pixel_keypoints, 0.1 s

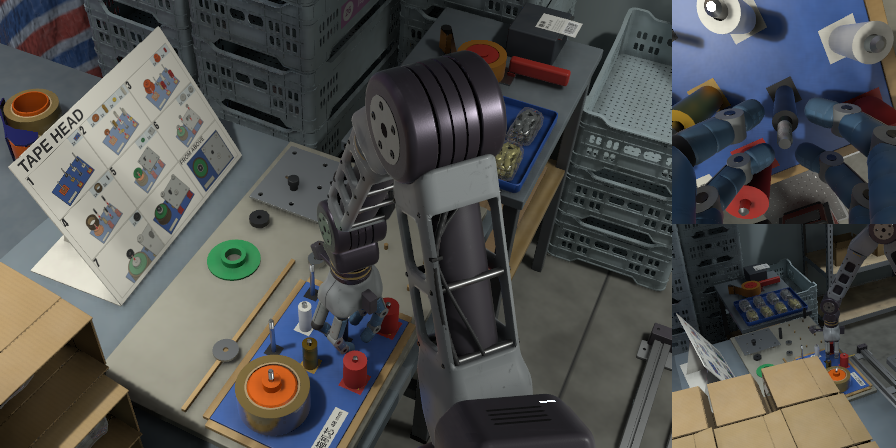R 22 169 1361, 0 69 72, 79 -45 42, 27, tips 18 -21 146, 18 22 147, -18 16 147, -18 -15 147. Base. Camera 1169, 0 -69 -72

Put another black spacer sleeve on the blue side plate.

R514587500500673499526648501t500500500i500500500m500505500r500494500 B500500500
